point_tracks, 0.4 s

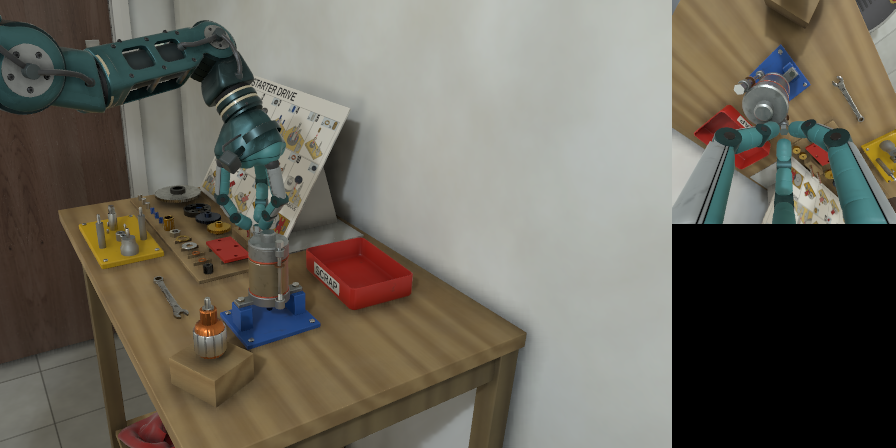R -117 -9 877, 2 90 44, -79 -26 56, 14, tips 0 -15 152, 13 8 152, -13 7 152. Base. Camera 494, 2 -92 -39
0: (248.9, 138.4, 0.824)
1: (263.9, 219.8, 0.867)
2: (247.6, 214.0, 0.886)
3: (0.000, -0.015, 0.152)
4: (0.013, 0.008, 0.152)
5: (-0.013, 0.007, 0.152)
base: (0.000, 0.000, 0.000)

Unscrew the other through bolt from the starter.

0: (247.6, 137.4, 0.823)
1: (254.7, 221.1, 0.860)
2: (257.1, 211.0, 0.891)
5: (-0.013, 0.008, 0.152)
